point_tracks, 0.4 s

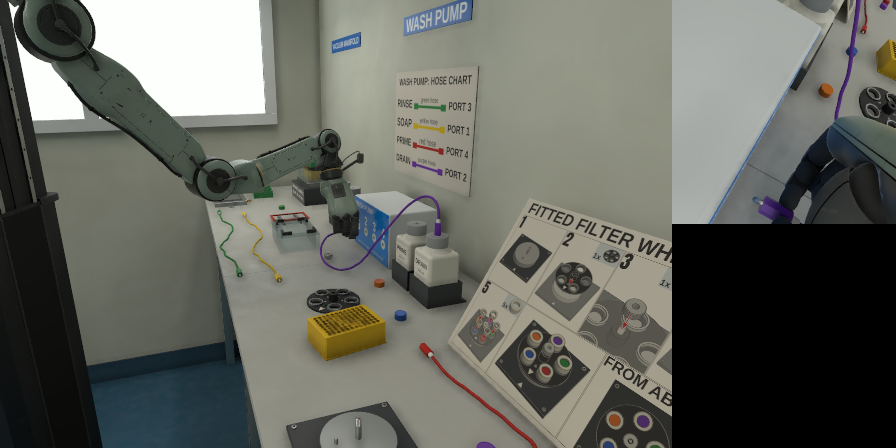R 35 29 1297, 6 81 59, 27 55 -79, 2, tips 23 40 129, 24 68 131, 8 54 76, -14 52 68. Base. Camera 458, -1 -96 -29
0: (345.4, 197.9, 1.226)
1: (346.1, 231.1, 1.305)
2: (348.3, 235.5, 1.288)
3: (0.023, 0.040, 0.129)
4: (0.024, 0.068, 0.131)
5: (0.008, 0.054, 0.076)
6: (-0.014, 0.052, 0.068)
base: (0.000, 0.000, 0.000)

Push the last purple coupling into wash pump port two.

0: (351.7, 199.6, 1.233)
1: (352.2, 232.7, 1.311)
2: (354.3, 236.7, 1.295)
3: (0.025, 0.048, 0.125)
4: (0.026, 0.060, 0.127)
5: (0.008, 0.054, 0.075)
6: (-0.014, 0.051, 0.068)
